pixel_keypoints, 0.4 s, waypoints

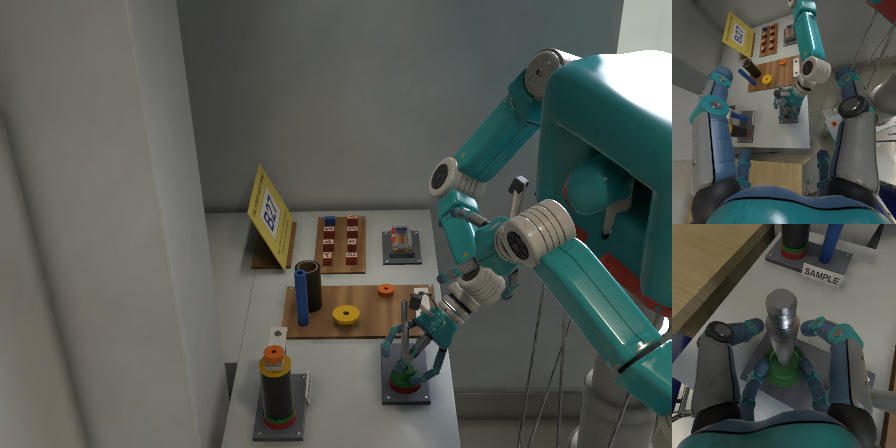R 121 261 1579, -69 73 5, 13 6 99, 56, tips 0 -37 123, 33 0 123, 0 33 123, -34 0 123. L 222 45 1299, -18 16 97, 83 -50 24, 126, tips 0 73 123, 73 0 123, 0 -73 123, -73 0 123. Base. Camera 1091, -4 -86 -51

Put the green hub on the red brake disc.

R608639500563713487566703513t500486500i519500501m500529499r478500500 B500500500
